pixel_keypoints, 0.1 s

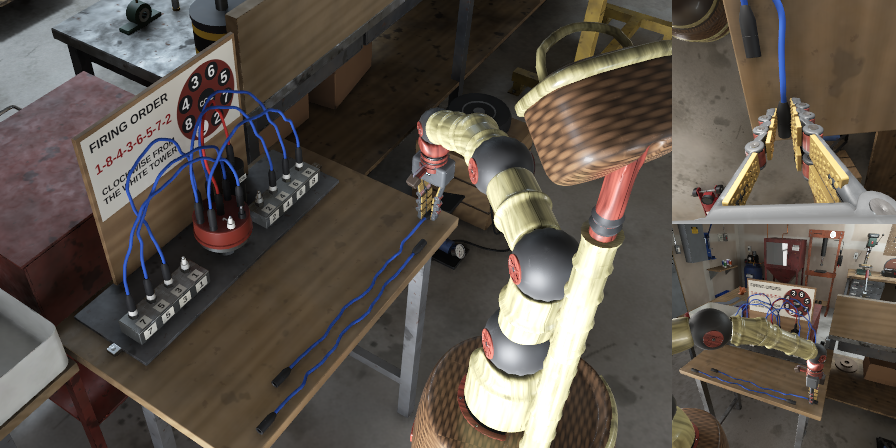R 233 -33 2022, 3 67 75, -79 -44 43, 16. Base. Camera 1440, 0 -71 -70

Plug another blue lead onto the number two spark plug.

R589413492581471491575465488 B500500500
